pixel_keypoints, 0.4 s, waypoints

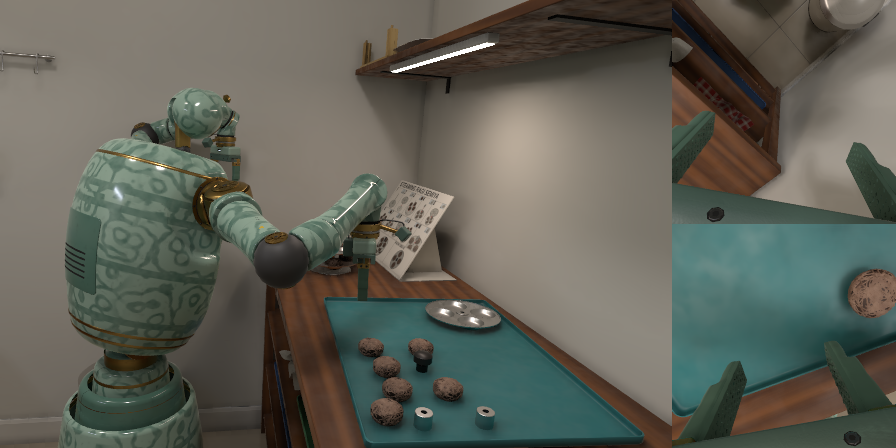R 58 143 1082, -3 98 20, -5 20 -98, 66. L -375 -141 1665, -6 98 19, -72 -18 67, 110. Base. Camera 450, 6 -98 -19

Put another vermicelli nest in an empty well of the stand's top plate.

R541546414537621418537644411 L389383500378433500400440500 B500500500
